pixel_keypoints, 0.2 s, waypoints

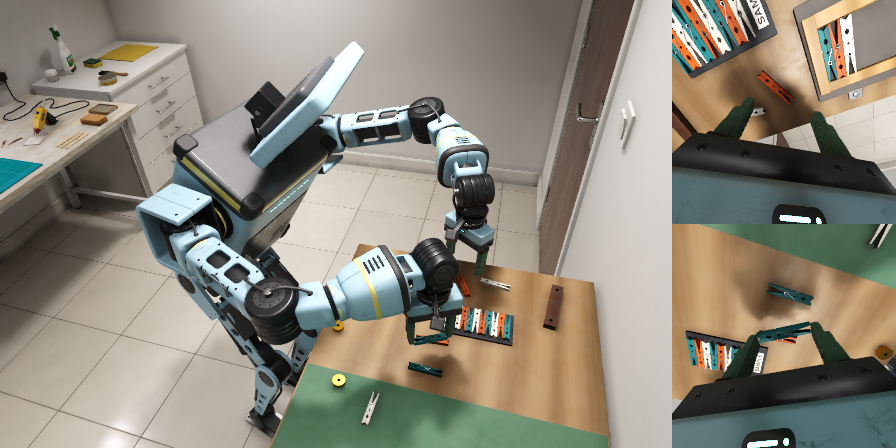R 199 234 1049, 7 78 62, -98 16 -9, 72. L 316 89 1214, 5 79 62, -58 -47 66, 80. Base. Camera 913, -6 -78 -62

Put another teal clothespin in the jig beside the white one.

R582543593591585604569616571 L667493496640543484681559507 B500500500
